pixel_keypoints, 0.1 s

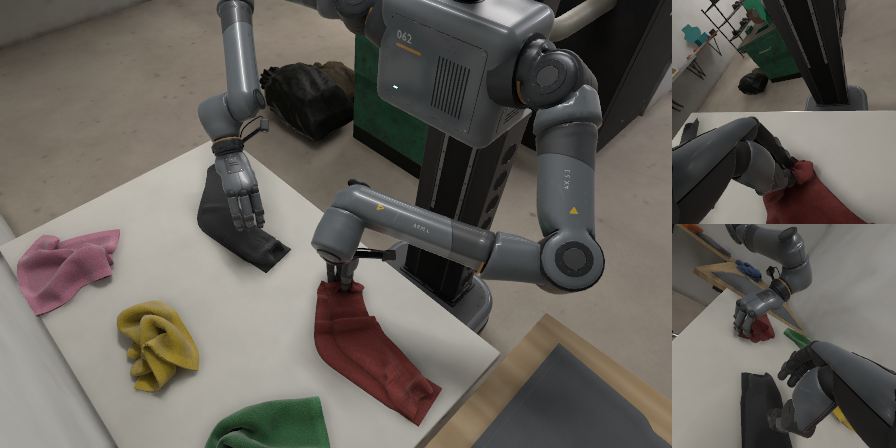R -177 -18 1031, 8 82 57, 30 52 -80, 41, tips 16 18 123, 26 76 124, 6 76 124, -15 76 121. L 20 115 988, -1 80 59, -2 59 -80, 1, tips 16 -36 125, 24 -54 125, 6 -53 126, -13 -48 121. Base. Camera 953, 0 -67 -74

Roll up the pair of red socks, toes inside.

R406411500414476498419496503t500500500i500500500m500499500r500500500 L510514499508586503509579498t503477492i499512496m500507497r500500500 B500500500
